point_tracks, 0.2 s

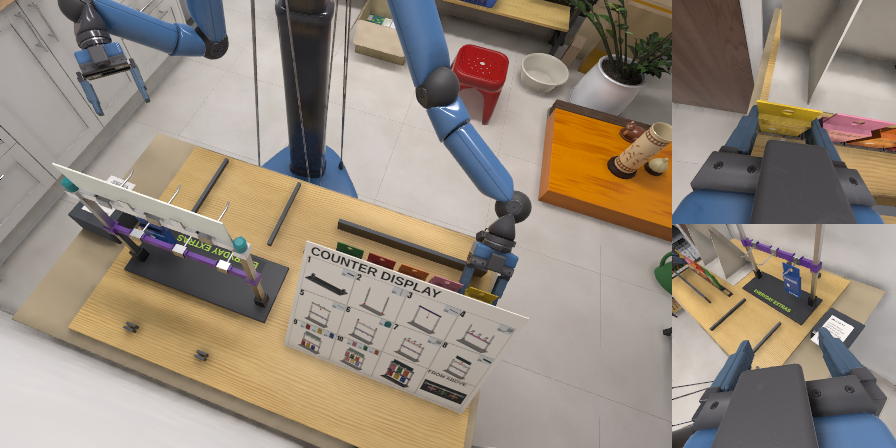R -496 -281 865, 35 92 16, -89 38 -26, 94. L 332 171 880, -30 94 17, -94 -32 12, 65. Base. Camera 1763, 5 -48 -88
0: (98.2, 50.4, 0.846)
1: (146.5, 94.8, 0.880)
2: (95.5, 109.3, 0.850)
10: (494.8, 248.5, 0.859)
11: (458.2, 289.5, 0.885)
12: (493.5, 301.9, 0.875)
base: (0.000, 0.000, 0.000)

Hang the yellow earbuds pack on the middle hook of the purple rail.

0: (98.2, 50.5, 0.846)
1: (146.5, 94.9, 0.880)
2: (95.5, 109.4, 0.850)
10: (497.0, 246.1, 0.849)
11: (460.4, 287.8, 0.875)
12: (495.3, 299.9, 0.865)
